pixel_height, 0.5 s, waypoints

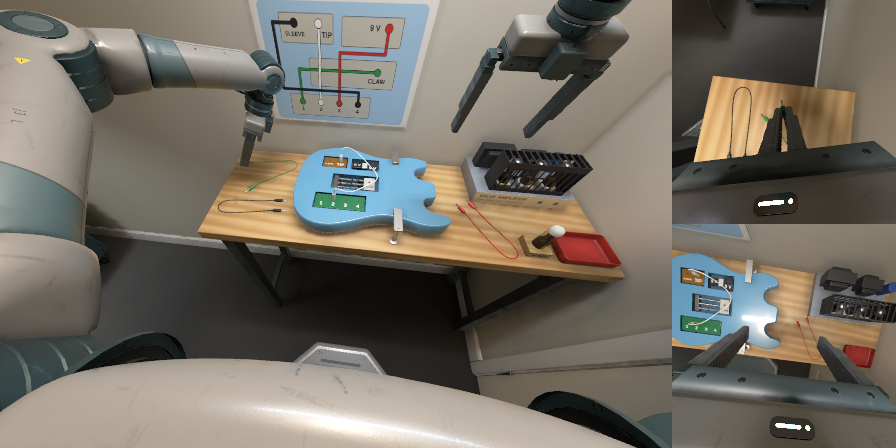R 308 252 412, 2 98 21, 99 0 -12, 128. L -281 457 565, -45 88 -11, -16 4 99, 9. Base. Camera 535, 0 82 58, 100 0 0

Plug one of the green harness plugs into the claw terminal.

R492126283 L264135178489509458491 B500500500
